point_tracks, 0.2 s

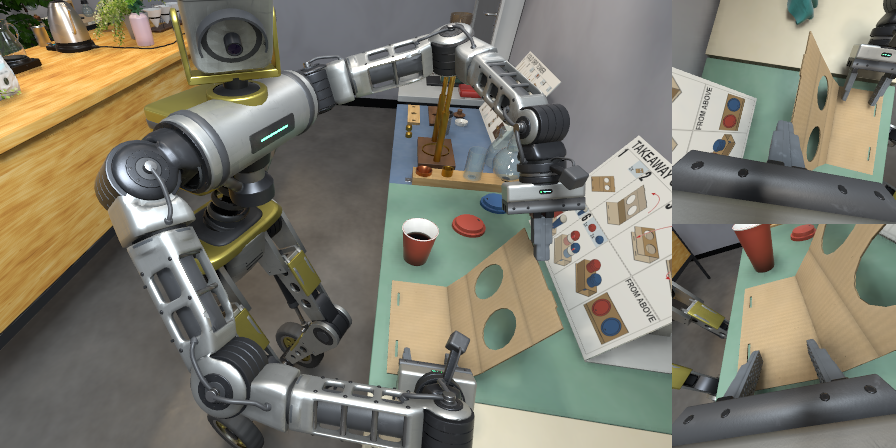R 164 241 651, 14 -4 99, 99 10 -13, 62. L 345 48 609, 12 97 19, -97 6 25, 0. Base. Camera 612, 0 -78 -62
0: (435.5, 390.9, 0.532)
1: (403.4, 353.9, 0.656)
2: (449.9, 360.9, 0.645)
10: (540.1, 180.4, 0.586)
11: (533.9, 251.8, 0.611)
12: (547.1, 251.3, 0.606)
base: (0.000, 0.000, 0.000)

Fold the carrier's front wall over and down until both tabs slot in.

0: (432.7, 393.9, 0.541)
1: (401.1, 358.4, 0.665)
2: (447.0, 365.5, 0.654)
10: (519.7, 174.1, 0.582)
11: (507.2, 245.5, 0.612)
12: (520.3, 245.8, 0.608)
